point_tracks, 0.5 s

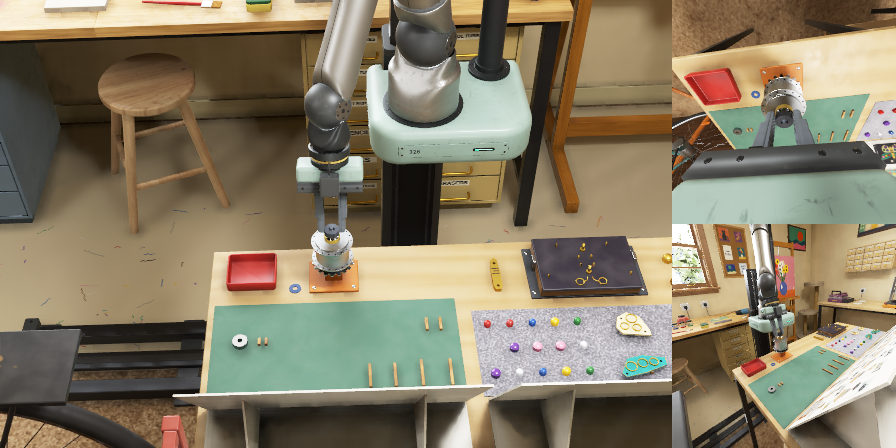R -8 0 1596, 3 87 50, 100 -1 -3, 25. Base. Camera 1266, -3 -70 -71
0: (328.7, 161.2, 1.536)
1: (317.8, 223.2, 1.597)
2: (343.5, 222.9, 1.595)
base: (0.000, 0.000, 0.000)

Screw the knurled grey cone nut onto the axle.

0: (342.8, 165.1, 1.529)
1: (324.8, 219.3, 1.605)
2: (341.8, 229.2, 1.586)
